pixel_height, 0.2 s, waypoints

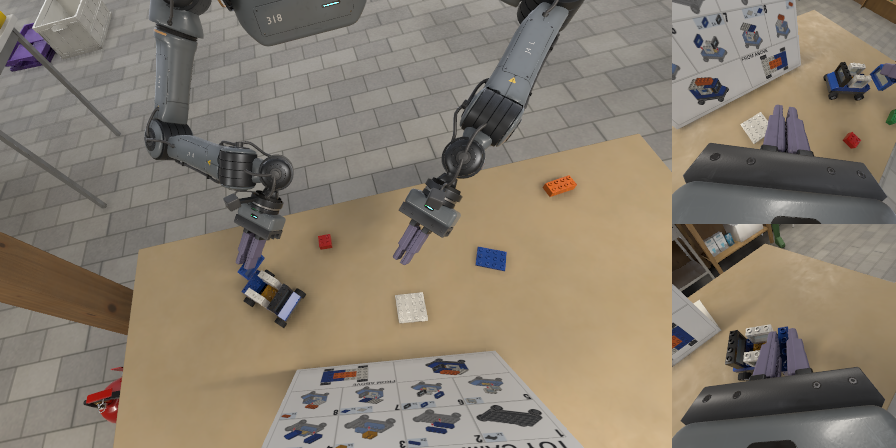R -304 660 282, -45 54 -71, -85 0 53, 14. L 35 619 255, -54 57 -62, -75 0 66, 7. Camera 785, -14 87 47, 99 15 0

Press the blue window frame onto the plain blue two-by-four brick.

R246260126500500500486 L376259166500511500494
